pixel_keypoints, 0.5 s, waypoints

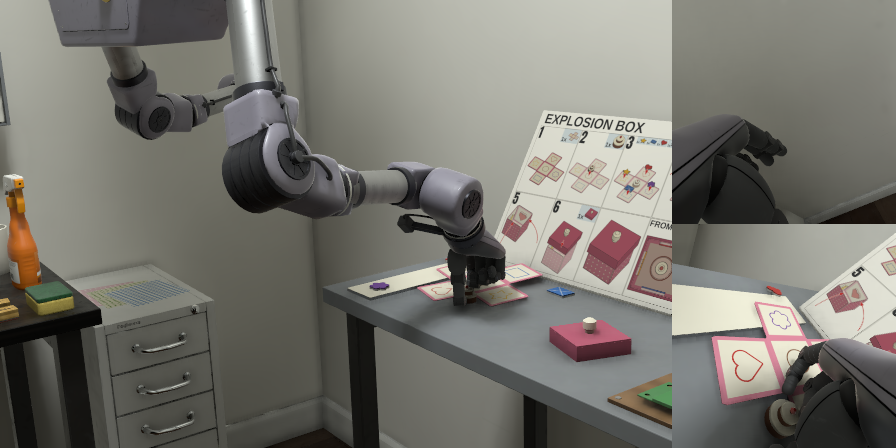R 215 124 1464, 6 97 24, 45 -24 86, 29, tips 15 16 108, 24 77 109, 5 43 74, -11 40 66, -27 38 60. L -126 -135 2160, 6 97 24, -73 20 -65, 96, tips 15 12 123, 26 -105 124, 5 -106 125, -16 -106 122, -40 -102 103. Base. Camera 478, -5 -97 -24

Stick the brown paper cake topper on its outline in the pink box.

R629511501626626500637611503t500500500i500501501m500500499r500500499l500500500 L443340500 B500500500
